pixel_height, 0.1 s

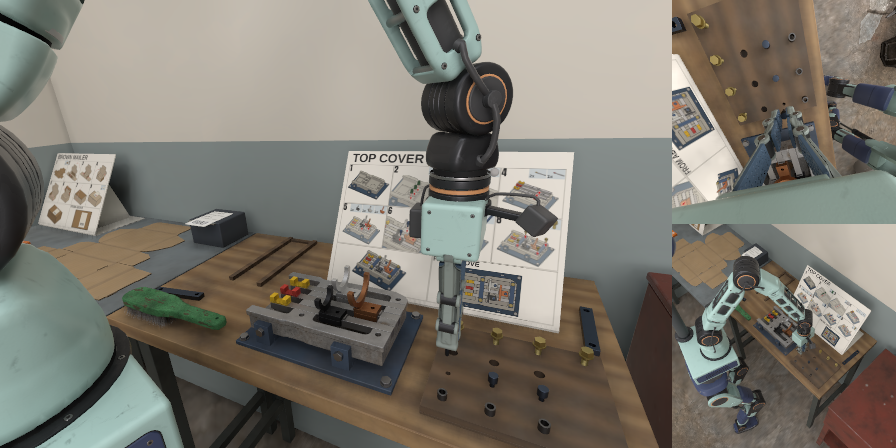R 129 288 368, 0 100 0, -45 0 -89, 10. Base. Camera 360, -2 34 94, 100 6 0

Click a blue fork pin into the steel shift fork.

R441297115500500500490 B500500500
